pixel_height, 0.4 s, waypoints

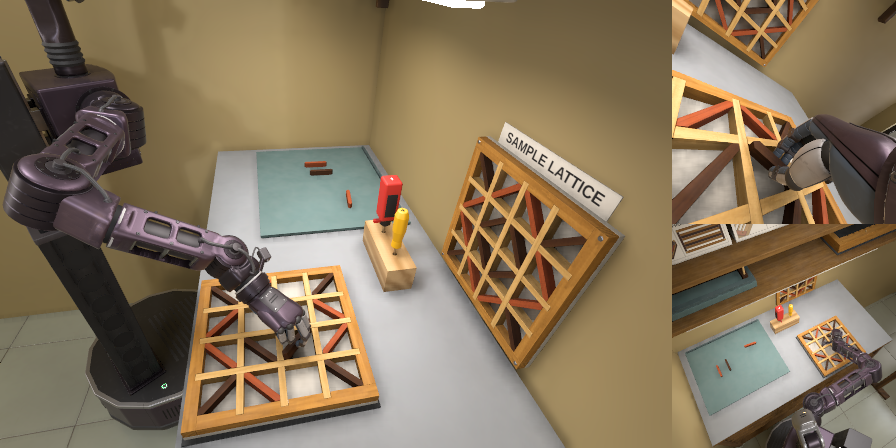R -48 567 379, 22 97 -14, 84 -26 -48, 8, tips 14 29 105, 20 50 105, 6 49 106, -8 35 48, -18 34 44. Base. Camera 614, 3 61 79, 100 -5 0

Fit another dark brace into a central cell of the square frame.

R296338045512500520492t499507498i499496499m500495498r500500500l501499501 B500500500
